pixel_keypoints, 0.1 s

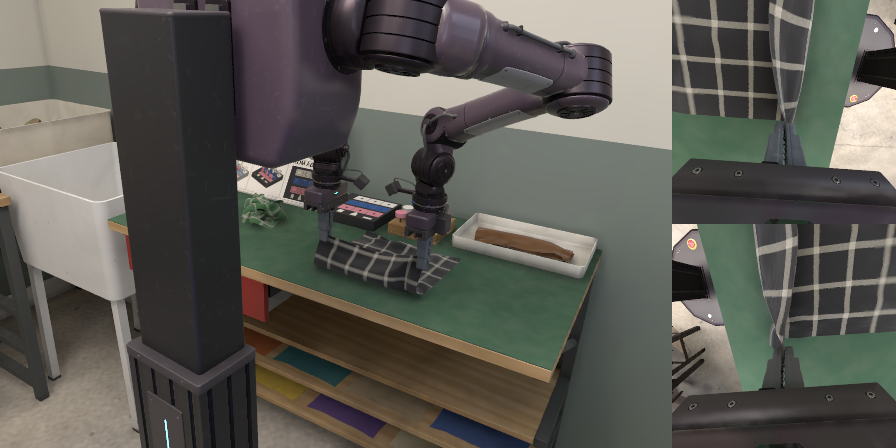R 181 80 1138, -4 93 37, 55 -29 79, 2. L -25 25 1261, -4 93 37, -55 29 -78, 2. Base. Camera 1404, 2 -92 -38

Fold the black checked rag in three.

R597472527588555521591552517 L498439524493514519496512515 B500500500
